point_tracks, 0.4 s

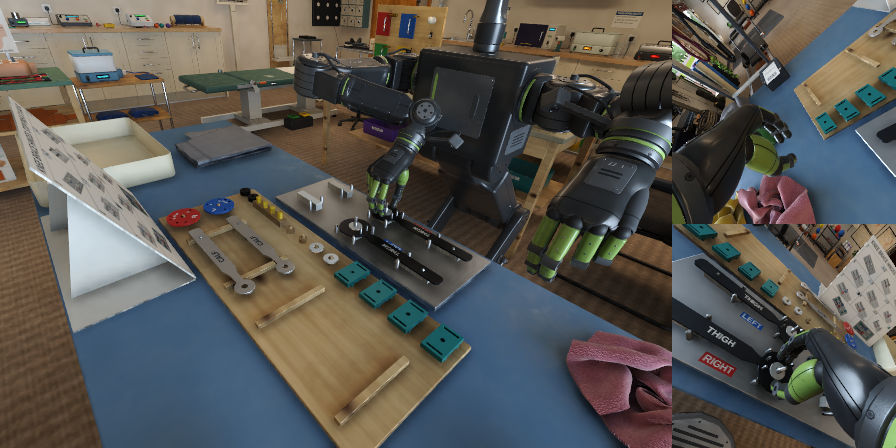R 120 -42 796, -6 84 53, -75 31 -59, 34, tips 15 22 124, 24 72 126, 6 72 126, -10 41 64, -22 41 58. L 269 48 423, -4 84 54, 75 -34 57, 24, tips 15 -27 125, 24 -67 125, 6 -67 125, -10 -40 66, -21 -39 60. Base. Camera 440, 4 -84 -55
0: (393.5, 157.5, 0.732)
1: (392.9, 202.2, 0.812)
2: (377.9, 208.6, 0.780)
3: (0.015, 0.022, 0.124)
4: (0.024, 0.072, 0.126)
5: (0.006, 0.072, 0.126)
6: (-0.010, 0.041, 0.064)
7: (-0.022, 0.041, 0.058)
10: (590.7, 173.2, 0.358)
11: (554.5, 253.8, 0.435)
12: (540.9, 267.8, 0.410)
13: (0.015, -0.027, 0.125)
14: (0.024, -0.067, 0.125)
15: (0.006, -0.067, 0.125)
16: (-0.010, -0.040, 0.066)
17: (-0.021, -0.039, 0.060)
base: (0.000, 0.000, 0.000)

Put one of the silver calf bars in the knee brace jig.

0: (394.9, 149.7, 0.722)
1: (395.0, 195.4, 0.804)
2: (378.2, 202.3, 0.769)
3: (0.015, 0.019, 0.125)
4: (0.024, 0.075, 0.126)
5: (0.006, 0.075, 0.126)
6: (-0.010, 0.040, 0.066)
7: (-0.021, 0.039, 0.060)
10: (590.7, 173.2, 0.358)
11: (554.5, 253.9, 0.435)
12: (540.9, 267.9, 0.410)
13: (0.015, -0.027, 0.124)
17: (-0.021, -0.039, 0.059)
